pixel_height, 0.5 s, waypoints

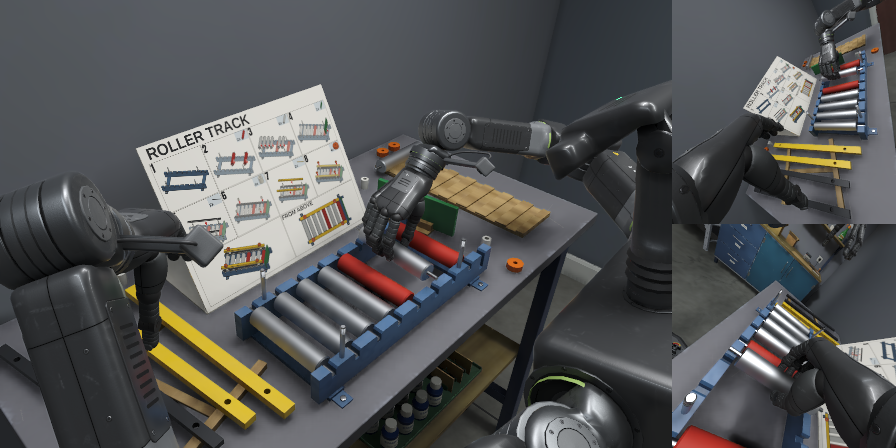R 118 601 807, -8 99 -9, -70 -12 -71, 29, tips 15 24 125, 21 68 125, 4 68 125, -12 67 121, -28 65 109. L -171 410 464, 1 99 17, -8 17 -98, 96, tips 15 12 123, 21 -106 124, 4 -106 125, -13 -107 122, -28 -104 102. Base. Camera 693, 1 56 83, 100 -2 0

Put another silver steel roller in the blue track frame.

R394255076499496498485t500521494i499488496m500496499r501497499l500500500 L166291284500500500500 B500500500
